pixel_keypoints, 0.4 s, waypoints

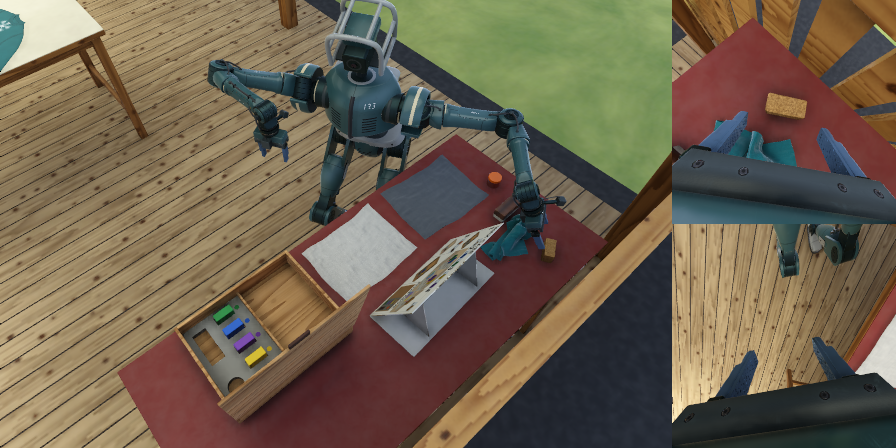R -221 -249 1752, 4 57 82, 94 26 -23, 76. L 698 31 1630, 49 63 60, -34 77 -54, 97. Base. Camera 1485, -3 -57 -82

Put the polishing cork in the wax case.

R433361500 L701503528708556528711515527 B500500500
